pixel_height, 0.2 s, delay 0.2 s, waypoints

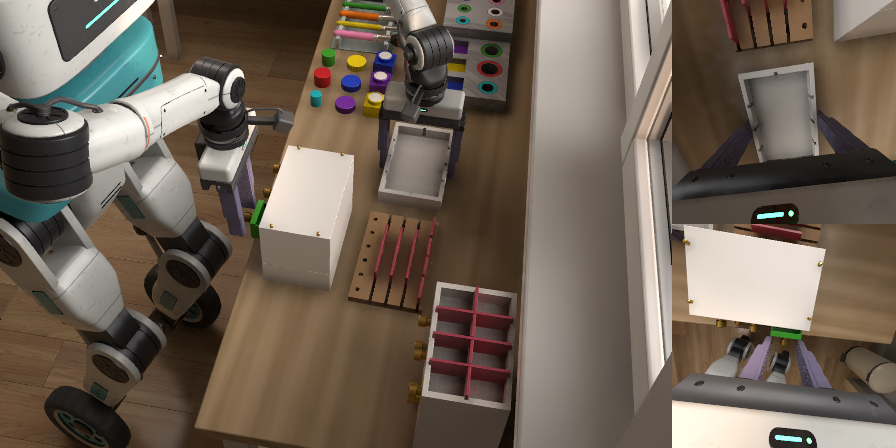R -142 976 848, 5 100 -1, -22 0 -98, 45. L 149 1073 1052, 0 100 0, -98 0 21, 110. Base. Camera 1090, 0 76 65, 100 0 0

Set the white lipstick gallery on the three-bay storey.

R243213115500499500479 L416164017500500500490 B500500500
